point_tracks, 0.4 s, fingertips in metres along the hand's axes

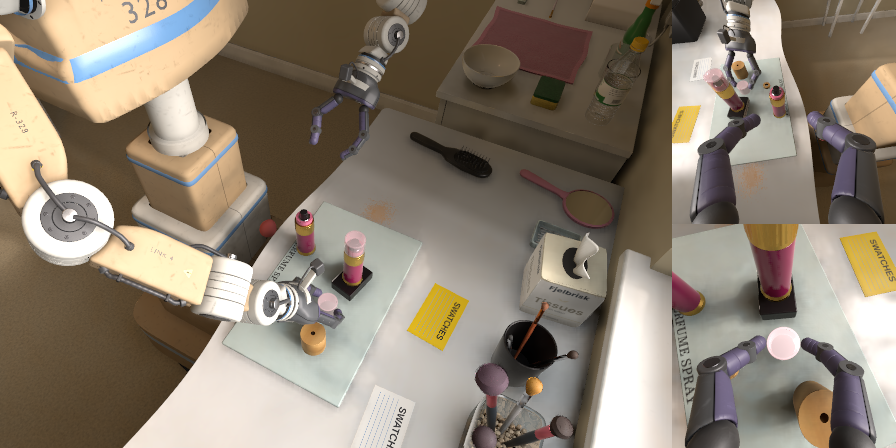R -18 151 893, 45 16 88, 66 60 -45, 40, tips 0 -29 146, 0 28 146. L -12 -155 911, -46 89 9, -82 -46 33, 55, tips 0 36 146, 0 -36 146. Base. Camera 839, 1 -61 -79
0: (292.5, 301.2, 0.788)
1: (315.3, 291.4, 0.907)
2: (335.9, 312.7, 0.880)
3 thumb: (0.000, -0.029, 0.146)
4 index: (0.000, 0.028, 0.146)
10: (357.4, 88.3, 0.901)
11: (313.6, 136.5, 0.924)
12: (345.1, 151.9, 0.899)
13 thumb: (0.000, 0.036, 0.146)
14 index: (0.000, -0.036, 0.146)
base: (0.000, 0.000, 0.000)

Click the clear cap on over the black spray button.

0: (292.8, 301.7, 0.790)
1: (316.3, 292.8, 0.908)
2: (335.2, 312.3, 0.883)
3 thumb: (0.000, -0.025, 0.145)
4 index: (0.000, 0.022, 0.145)
10: (357.4, 88.4, 0.901)
11: (313.5, 136.5, 0.924)
12: (345.0, 151.9, 0.899)
